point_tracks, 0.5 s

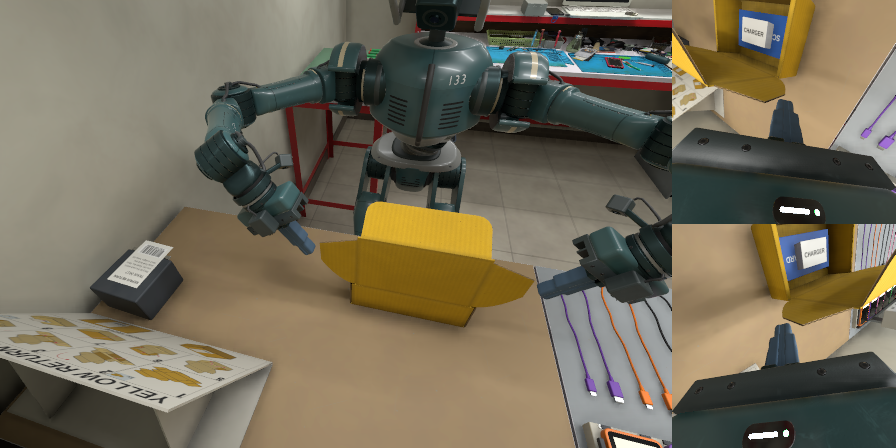R -53 41 567, 56 68 47, 78 -26 -56, 0. L 334 103 492, -53 48 70, 81 53 24, 0. Base. Camera 606, -2 -71 -71
0: (261.3, 198.1, 0.510)
1: (301.9, 246.6, 0.573)
2: (310.0, 244.2, 0.562)
10: (639.3, 257.8, 0.409)
11: (551.4, 291.7, 0.495)
12: (543.2, 285.6, 0.490)
base: (0.000, 0.000, 0.000)

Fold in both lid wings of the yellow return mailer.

0: (270.3, 196.0, 0.513)
1: (309.8, 244.5, 0.576)
2: (318.0, 242.0, 0.564)
10: (625.8, 252.4, 0.415)
11: (541.4, 286.8, 0.502)
12: (533.1, 280.7, 0.497)
